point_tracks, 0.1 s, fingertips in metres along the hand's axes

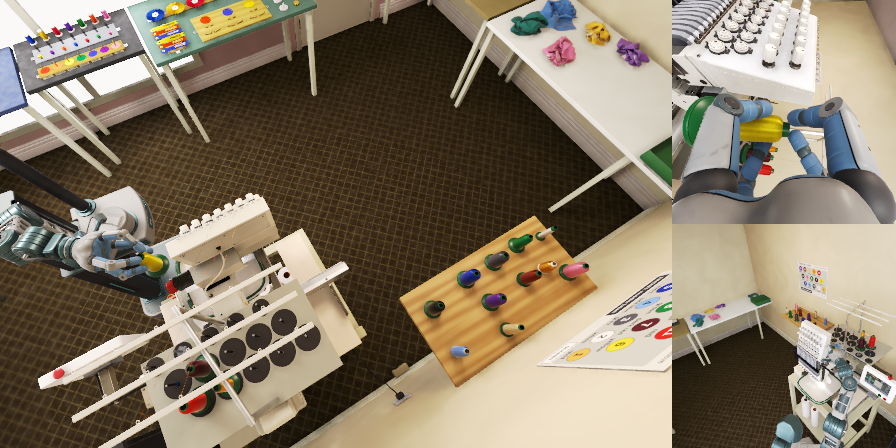R -534 89 888, 98 14 13, 7 37 -93, 36, tips 0 -33 157, 19 0 151, 0 21 152, -36 0 157. Base. Camera 1338, 1 -38 -93
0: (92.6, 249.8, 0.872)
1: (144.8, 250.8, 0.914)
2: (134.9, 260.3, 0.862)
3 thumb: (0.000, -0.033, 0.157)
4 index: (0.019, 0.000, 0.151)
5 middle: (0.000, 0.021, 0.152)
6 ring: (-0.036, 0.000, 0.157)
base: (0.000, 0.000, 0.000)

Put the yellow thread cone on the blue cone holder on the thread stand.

0: (92.5, 267.4, 0.851)
1: (143.2, 272.2, 0.877)
2: (134.2, 280.2, 0.839)
3 thumb: (0.000, -0.023, 0.153)
4 index: (0.018, -0.003, 0.151)
5 middle: (-0.006, 0.021, 0.152)
6 ring: (-0.016, -0.003, 0.150)
